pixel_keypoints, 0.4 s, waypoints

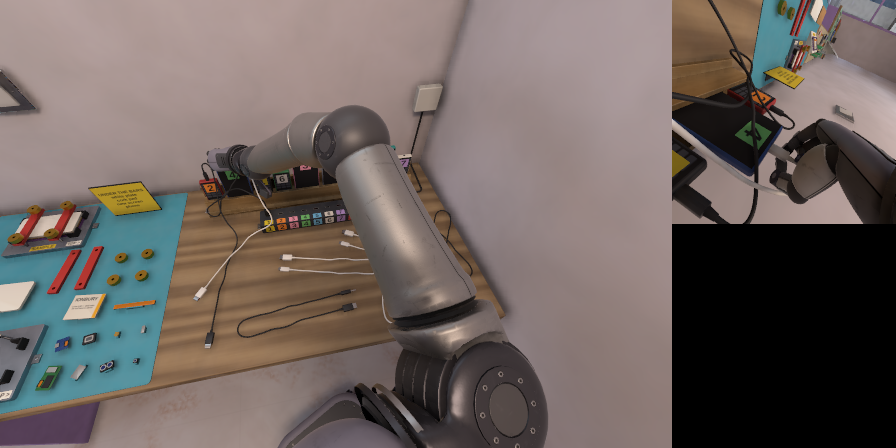R -283 -173 716, -16 -41 90, -98 14 -10, 0, tips 13 33 90, 16 40 91, 6 38 52, -8 36 47. Base. Head -35 52. Camera 1483, 0 -61 -79

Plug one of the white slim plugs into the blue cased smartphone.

R381416499397400500386401498t501492501i498516501m499499509r500497508 B500500500 E501500
